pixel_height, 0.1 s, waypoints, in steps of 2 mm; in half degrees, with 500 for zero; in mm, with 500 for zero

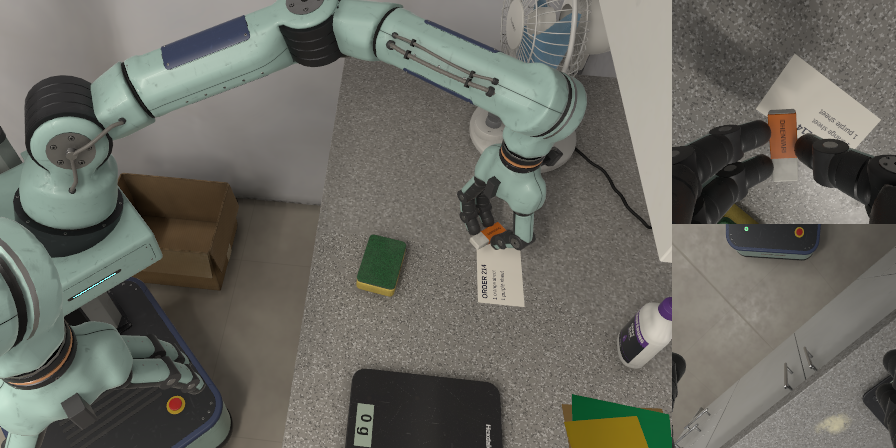R -232 621 186, 0 100 0, 78 0 62, 152, tips 0 -92 177, 15 90 178, -15 90 178. L 255 797 549, -1 100 0, 54 1 -84, 17, tips 0 20 176, 15 -20 178, -15 -20 177. Camera 1787, 0 82 58, 100 0 0

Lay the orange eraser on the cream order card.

R108421583500500500500 L503247489500502498486t500491497i500505498m500505499
